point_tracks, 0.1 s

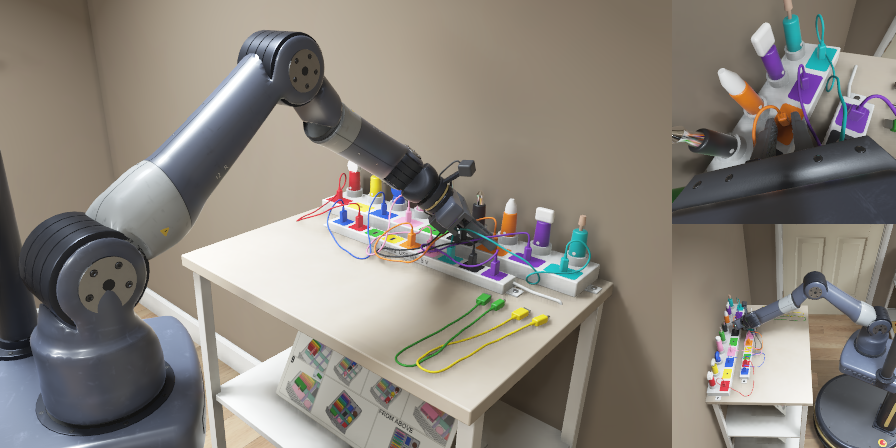R 289 30 1083, 78 60 18, -7 37 -92, 23. Base. Camera 481, 0 -93 -37
0: (440.6, 200.3, 1.062)
1: (485.6, 234.5, 1.103)
2: (489.5, 243.5, 1.064)
base: (0.000, 0.000, 0.000)

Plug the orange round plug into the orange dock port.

0: (437.8, 198.1, 1.060)
1: (483.0, 232.4, 1.102)
2: (486.8, 241.3, 1.062)
